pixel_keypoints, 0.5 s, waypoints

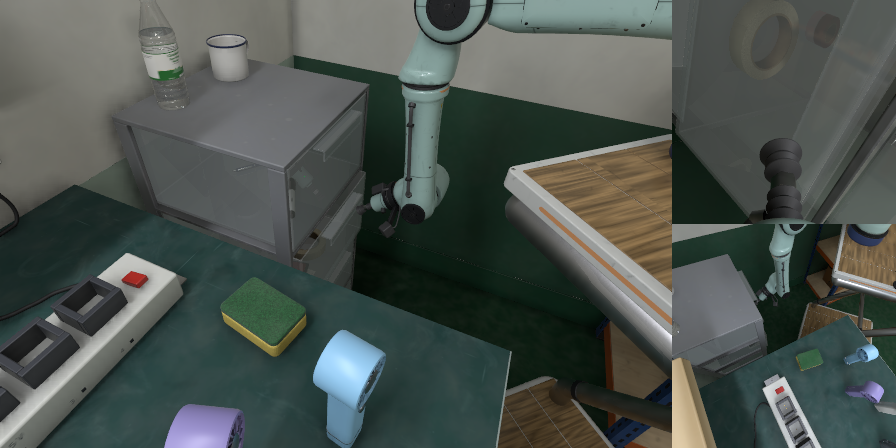R 56 -34 981, -71 25 66, -70 -32 -64, 40. Camera 1248, 3 -75 -67

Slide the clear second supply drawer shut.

R551452507
